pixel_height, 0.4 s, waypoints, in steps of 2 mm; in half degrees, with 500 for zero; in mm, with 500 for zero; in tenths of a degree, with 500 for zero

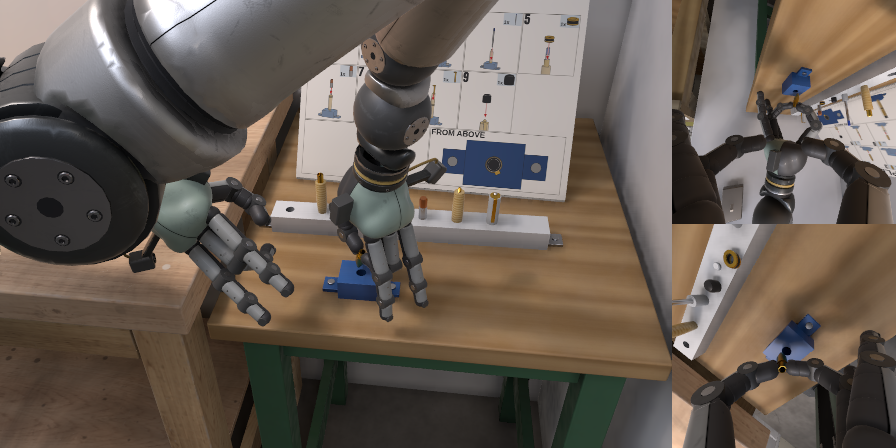R 12 530 617, -14 97 19, 57 23 -79, 6, tips 0 -14 129, 23 89 140, 0 9 131, -23 79 145. L -91 451 566, 80 57 20, -19 -8 98, 36, tips 0 28 129, 23 -103 129, 0 -26 130, -23 -103 129. Base. Camera 1405, -2 61 79, 100 4 0

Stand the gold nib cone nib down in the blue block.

R362262433496499504494t500505498i500501500m500494497r500500500 L270236477501500500500t500499500i500501501m500499501r500501501 B500500500
